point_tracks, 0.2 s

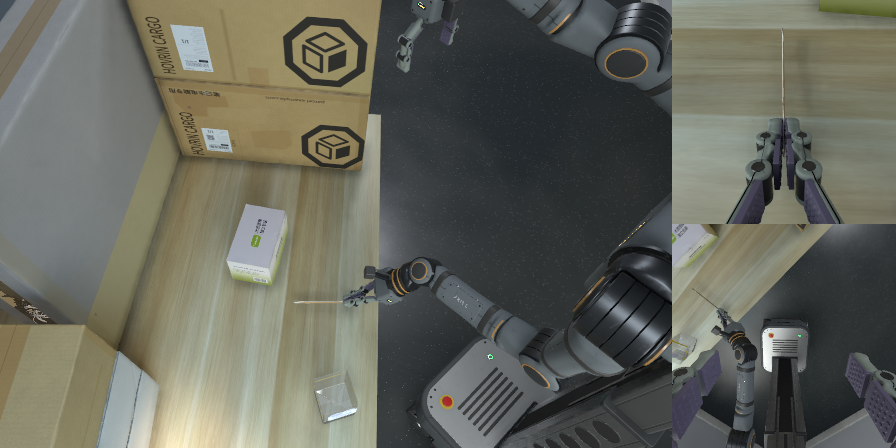R 167 -319 923, -2 52 85, 75 -56 36, 106. L 37 195 1254, -75 37 54, -1 -84 55, 1. Camera 1204, 3 -52 -85
0: (436.5, -4.1, 0.820)
1: (400.4, 69.1, 0.900)
2: (445.8, 40.3, 0.945)
10: (387.4, 285.1, 1.189)
11: (349.3, 295.2, 1.260)
12: (349.5, 302.8, 1.248)

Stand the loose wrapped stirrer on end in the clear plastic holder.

0: (436.5, -4.0, 0.820)
1: (400.4, 69.2, 0.900)
2: (445.9, 40.3, 0.945)
10: (383.2, 290.5, 1.170)
11: (343.8, 301.9, 1.236)
12: (345.0, 309.5, 1.227)
